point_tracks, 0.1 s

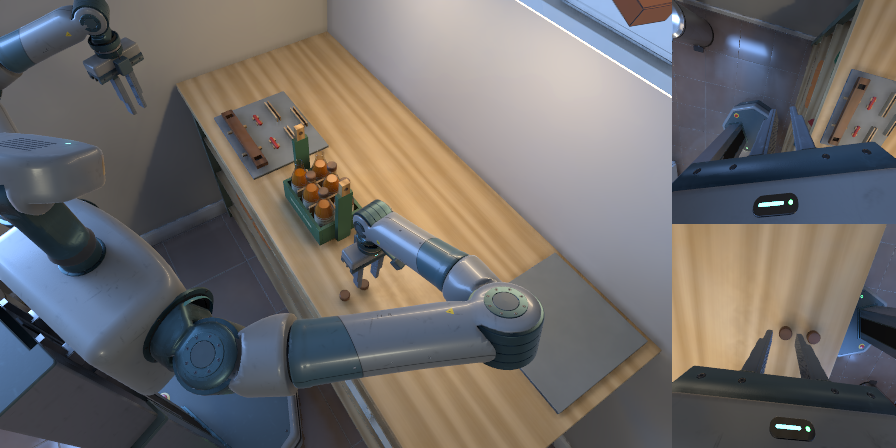R 78 137 1079, 0 56 83, -85 44 -30, 42. L -548 -325 1149, -1 56 83, 59 -67 46, 24. Base. Camera 1034, 0 -56 -83
0: (368.4, 253.0, 0.980)
1: (374.9, 270.5, 1.089)
2: (355.1, 282.0, 1.070)
10: (116.9, 66.9, 1.050)
11: (141.8, 100.6, 1.159)
12: (129.0, 109.2, 1.139)
base: (0.000, 0.000, 0.000)

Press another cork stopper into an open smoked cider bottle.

0: (366.1, 258.6, 1.000)
1: (372.8, 275.1, 1.109)
2: (353.2, 286.6, 1.090)
10: (117.0, 66.9, 1.050)
11: (141.9, 100.6, 1.159)
12: (129.1, 109.1, 1.140)
